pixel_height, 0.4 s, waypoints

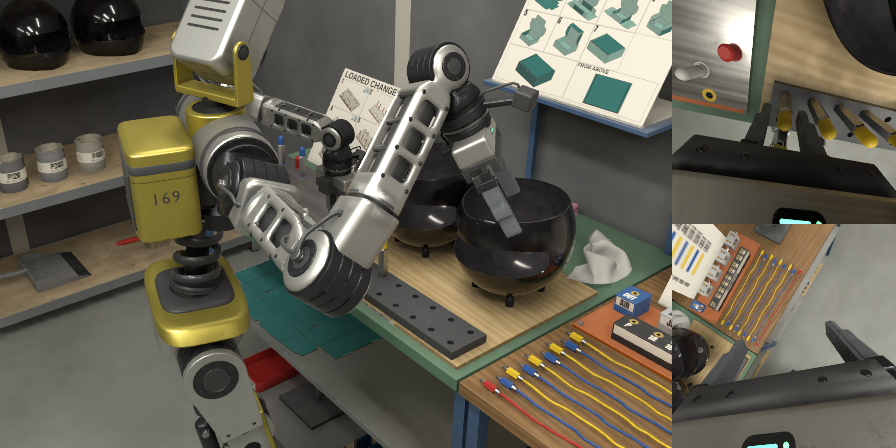R 224 468 931, 49 87 -9, -19 0 -98, 110. L -8 847 1634, -1 100 1, 60 1 -80, 36. Base. Camera 954, -1 47 88, 100 2 0

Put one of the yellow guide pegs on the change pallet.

R509205485500499500500 L337226081500500500500 B500500500
